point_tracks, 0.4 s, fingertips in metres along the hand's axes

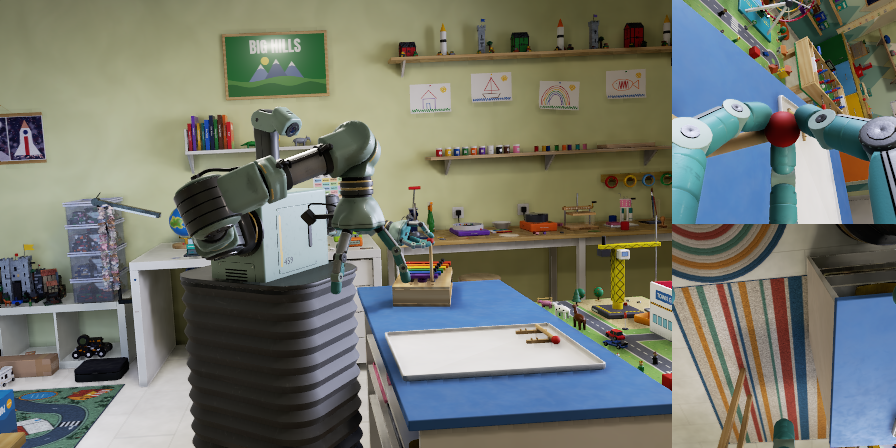R 44 98 1147, 4 99 11, 54 -12 83, 142, tips 0 -82 147, 71 41 147, -71 41 147. L 331 59 2227, 87 25 -43, 17 -96 -22, 17, tips 0 16 146, 16 -9 147, -13 -8 146. Base. Camera 557, -5 -99 -11
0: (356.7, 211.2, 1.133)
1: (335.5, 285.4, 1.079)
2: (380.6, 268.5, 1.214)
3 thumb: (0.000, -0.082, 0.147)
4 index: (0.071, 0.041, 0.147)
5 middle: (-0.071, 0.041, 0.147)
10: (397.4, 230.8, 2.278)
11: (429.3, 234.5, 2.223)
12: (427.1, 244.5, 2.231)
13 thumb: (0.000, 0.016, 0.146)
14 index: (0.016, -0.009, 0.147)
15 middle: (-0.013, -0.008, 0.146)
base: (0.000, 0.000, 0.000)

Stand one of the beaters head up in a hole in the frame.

0: (356.4, 211.1, 1.133)
1: (335.1, 285.4, 1.079)
2: (380.3, 268.5, 1.214)
10: (397.6, 233.4, 2.277)
11: (429.1, 239.3, 2.223)
12: (427.8, 245.2, 2.228)
13 thumb: (0.000, 0.005, 0.140)
14 index: (-0.002, 0.003, 0.137)
15 middle: (0.002, -0.002, 0.138)
